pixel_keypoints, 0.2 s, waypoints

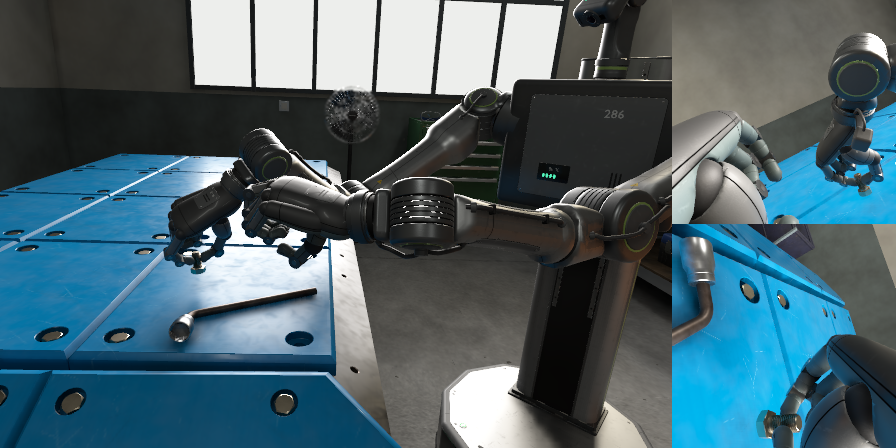R -266 73 824, -27 75 60, -82 15 -56, 3, tips 20 40 127, 22 68 129, 8 53 75, -12 50 68, -26 49 61. L -104 25 639, -60 56 57, 71 70 5, 21, tips 20 -28 128, 20 -83 129, 7 -52 89, -12 -48 79, -25 -46 71. Camera 398, 4 -96 -29

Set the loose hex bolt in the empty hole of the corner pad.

R364468487373555462364559467t501507497i501494497m500500500r500501499l501500500 L476458530438541526418507527t500500500i500500499m500500500r500500500l501500500
